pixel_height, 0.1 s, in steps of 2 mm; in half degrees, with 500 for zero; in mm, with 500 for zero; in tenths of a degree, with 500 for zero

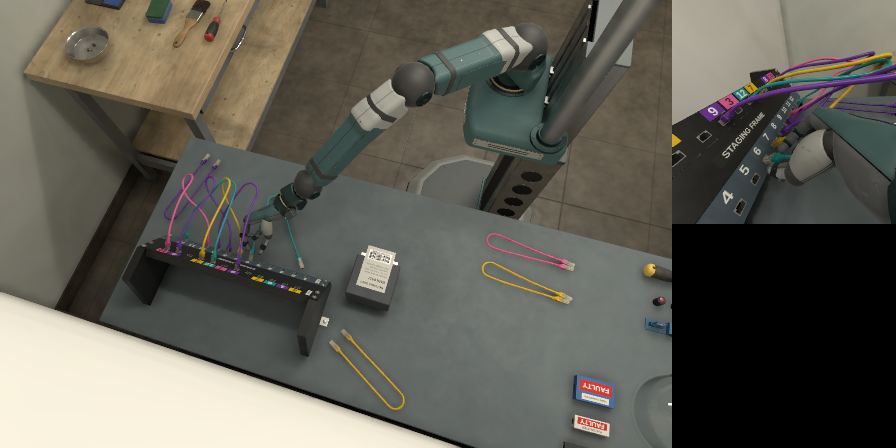R -286 1178 413, -23 62 -75, -96 0 30, 9, tips 15 29 124, 15 64 125, 6 43 75. Base. Camera 2090, -5 93 38, 100 5 0

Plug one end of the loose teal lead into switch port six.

R253246455495502503501t500500500i499502500m500500501 B500500500
